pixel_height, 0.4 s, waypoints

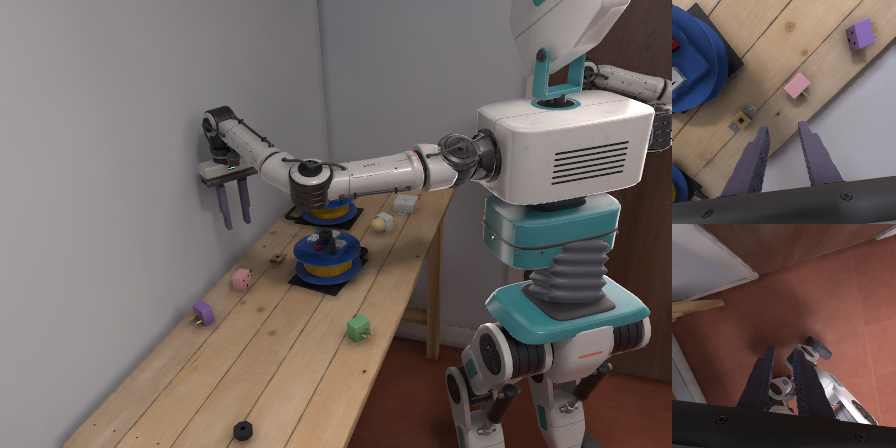R 636 635 1497, 0 100 0, 70 0 -72, 25. L -288 631 1232, 1 100 1, -85 1 -53, 38. Base. Camera 794, -3 47 88, 100 7 0

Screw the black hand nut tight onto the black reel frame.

R570160160 L211251163499459501504 B500500500
